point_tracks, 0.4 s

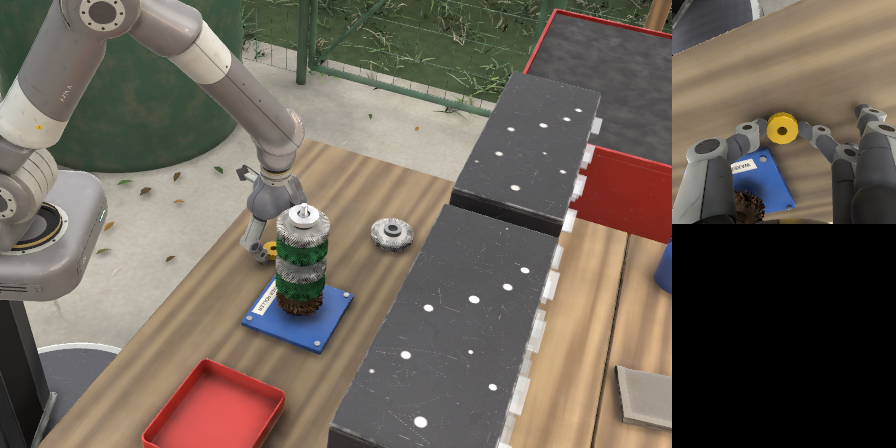R -124 47 1479, -7 77 64, 70 -42 58, 35, tips 0 -33 175, 30 100 174, 0 26 177, -30 100 174. Camera 1012, 7 -77 -64
0: (274.5, 199.5, 1.403)
1: (263.1, 252.4, 1.463)
2: (283.5, 240.5, 1.495)
3: (0.000, -0.033, 0.175)
4: (0.030, 0.100, 0.174)
5: (0.000, 0.026, 0.177)
6: (-0.030, 0.100, 0.174)

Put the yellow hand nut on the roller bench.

0: (274.4, 200.6, 1.404)
1: (268.3, 250.4, 1.472)
2: (278.6, 244.3, 1.488)
3: (0.000, -0.026, 0.173)
4: (0.030, 0.100, 0.175)
5: (0.000, 0.015, 0.174)
6: (-0.030, 0.100, 0.175)
